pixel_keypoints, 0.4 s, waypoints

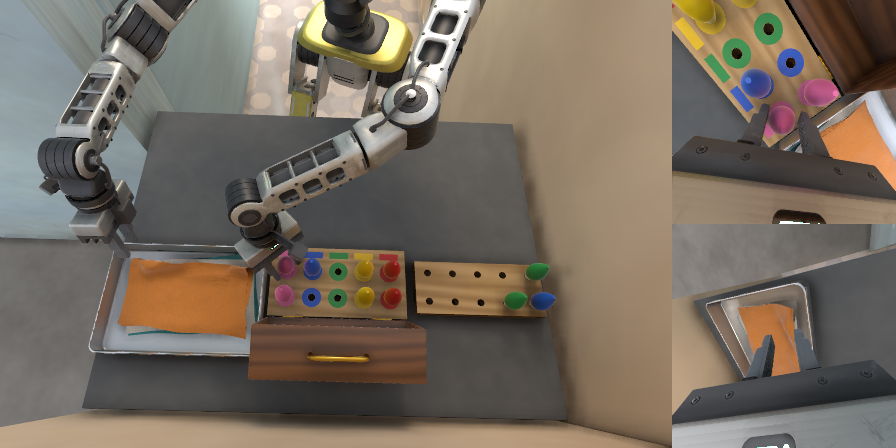R -405 39 698, -4 65 76, 1 -76 65, 28. L -102 86 729, 18 57 80, -76 60 -25, 41. Base. Camera 1561, 2 -37 -93

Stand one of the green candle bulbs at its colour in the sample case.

R263464500 L430494392439565406465534409 B500500500
